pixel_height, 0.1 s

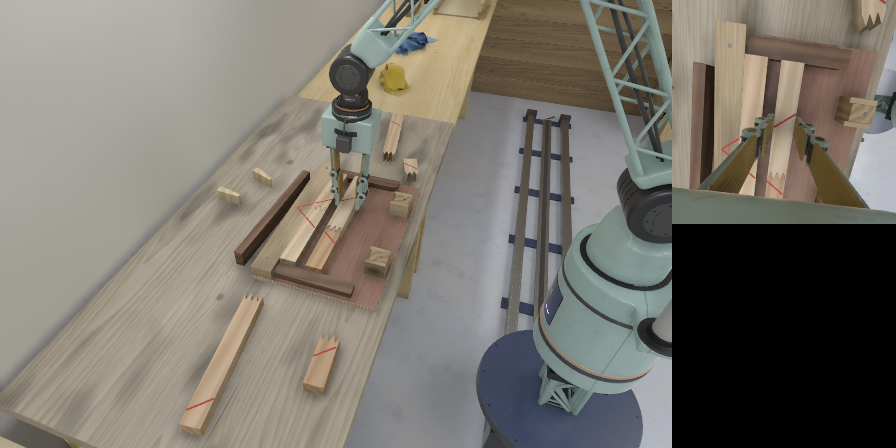R 34 732 939, -1 100 0, 94 0 -34, 38. Base. Camera 786, 0 66 75, 100 0 0

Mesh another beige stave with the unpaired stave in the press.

R348197051500500500510 B500500500
